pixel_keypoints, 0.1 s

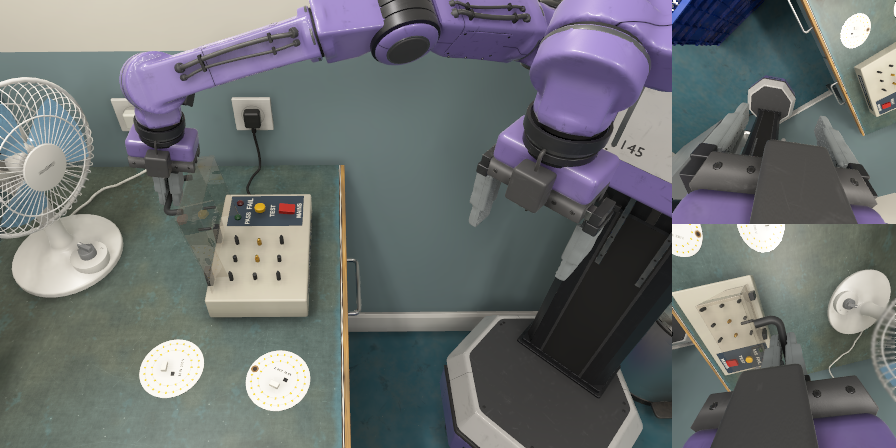R -268 -48 845, -12 67 73, -99 -8 -9, 10. L 196 13 547, 1 68 73, -71 -51 48, 94. Camera 819, -1 -68 -73

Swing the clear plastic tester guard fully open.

R323369503343458503320454502 L719383500639477500735562500
